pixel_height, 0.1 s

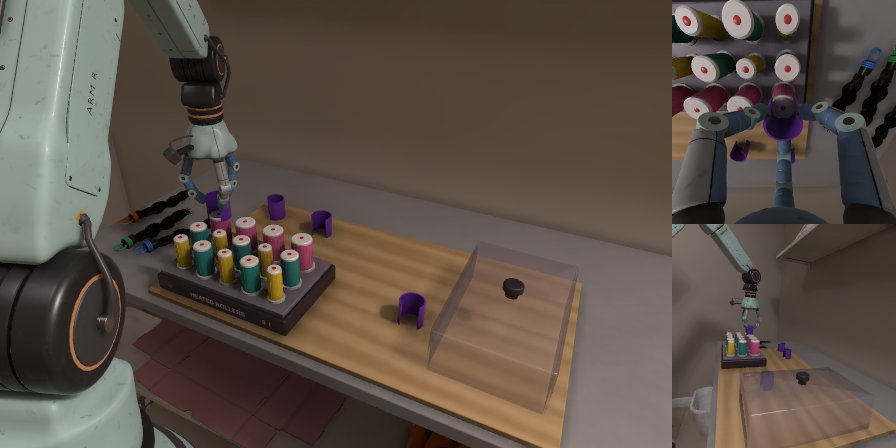R -225 423 810, 0 100 0, -52 0 85, 39, tips 0 -28 146, 23 13 146, -24 14 146. Base. Camera 578, 0 51 86, 100 0 0

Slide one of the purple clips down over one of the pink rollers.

R217206132500500500485t500509497i489494495m511493495
